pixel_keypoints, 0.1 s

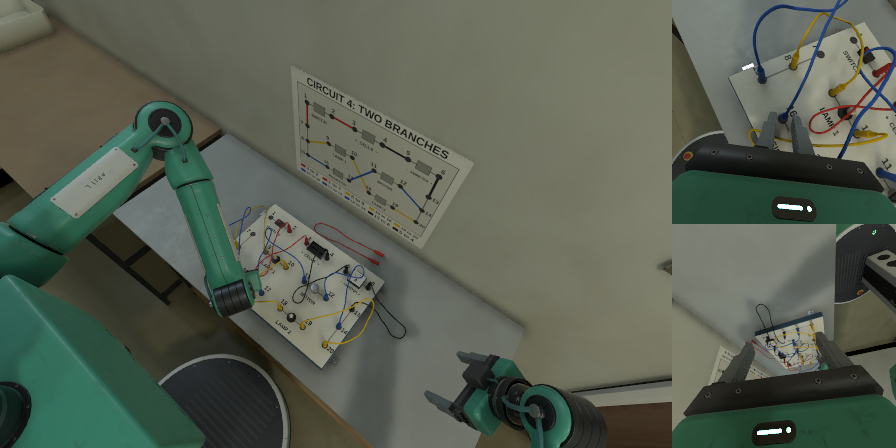R 210 285 597, -37 18 91, -73 55 -40, 90. L -266 144 889, -22 -6 97, 96 -21 21, 22. Base. Camera 898, 6 -53 -84

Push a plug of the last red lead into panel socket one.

R665757500 L400594482 B500500500
